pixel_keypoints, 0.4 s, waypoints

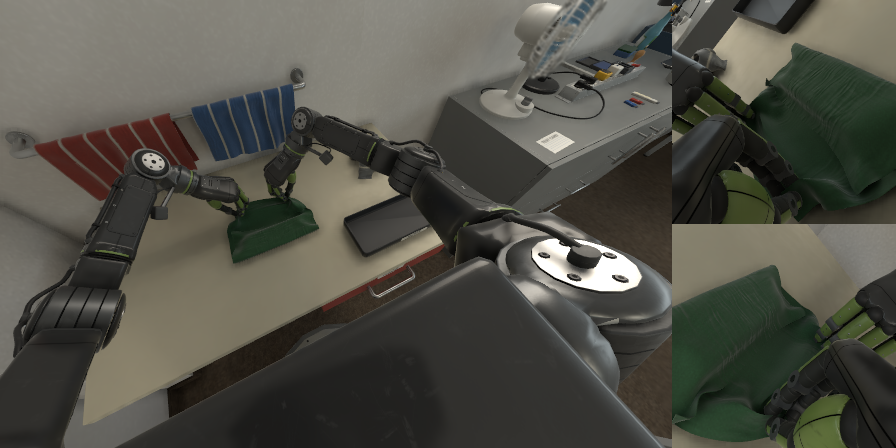R -155 -88 682, -7 51 86, -77 52 -37, 0, tips 16 41 124, 23 53 126, 4 50 125, -13 47 122, -28 49 110. L -287 -34 645, 2 47 88, -98 20 -8, 0, tips 16 -42 123, 21 -56 126, 4 -56 125, -12 -51 122, -27 -52 109. Base. Head -26 57. Camera 1348, 0 -54 -84

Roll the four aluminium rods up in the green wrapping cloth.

R443413489451453493446458493t501519492i497486494m501496498r500500500l500501500 L380443488396481491403479492t502480491i499515494m500506497r500500500l500500500 B500500500
